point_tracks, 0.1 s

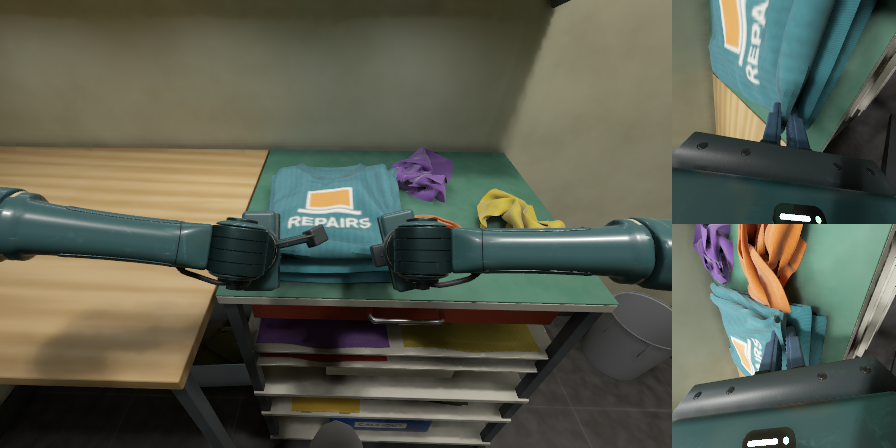R 98 46 578, 1 8 100, 22 97 -8, 8. L -107 47 575, 1 8 100, 1 100 -8, 8. Base. Head 0 40. Camera 1268, 0 -77 -64
0: (404.9, 249.1, 0.458)
1: (389.0, 241.4, 0.579)
2: (392.6, 256.8, 0.577)
10: (256.8, 249.5, 0.456)
11: (273.5, 257.9, 0.574)
12: (273.6, 241.5, 0.577)
base: (0.000, 0.000, 0.000)
head: (0.001, 0.698)

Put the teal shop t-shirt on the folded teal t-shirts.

0: (404.1, 249.9, 0.459)
1: (388.6, 243.5, 0.579)
2: (391.8, 257.0, 0.577)
10: (256.8, 249.8, 0.456)
11: (273.5, 256.3, 0.575)
12: (273.7, 244.3, 0.577)
head: (0.000, 0.696)
